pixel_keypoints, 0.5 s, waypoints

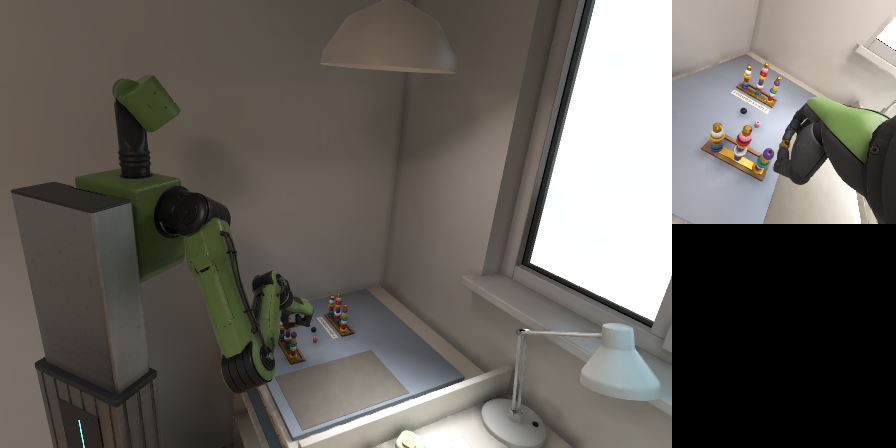R -121 317 1244, -11 88 46, 87 -13 47, 2, tips 18 33 106, 19 58 108, 6 43 66, -10 41 59. Base. Camera 1624, 7 -94 -33

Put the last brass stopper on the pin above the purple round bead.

R462606505458654505461652502t500503498i501496498m500500500r500500500 B500500500
